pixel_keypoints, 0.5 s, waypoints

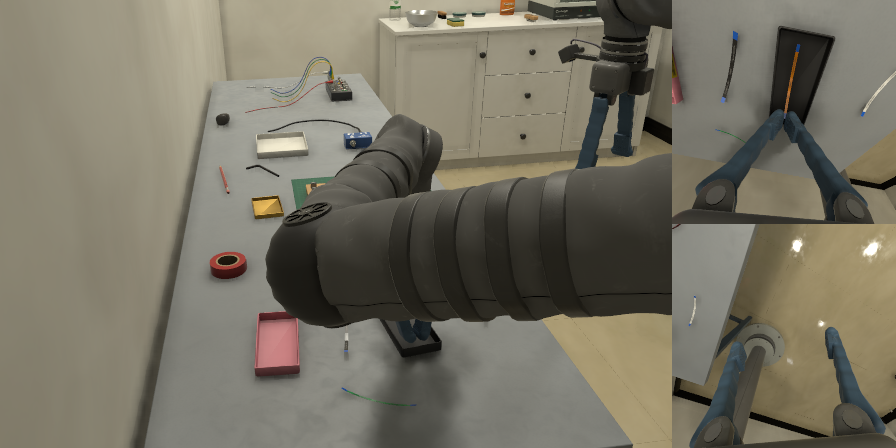R 433 -104 1013, 3 90 44, 71 -33 62, 124. L 109 148 872, 8 96 25, 97 -14 22, 2. Camera 1353, -3 -90 -44

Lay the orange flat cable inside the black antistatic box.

R778293500 L572530498589650500564657496
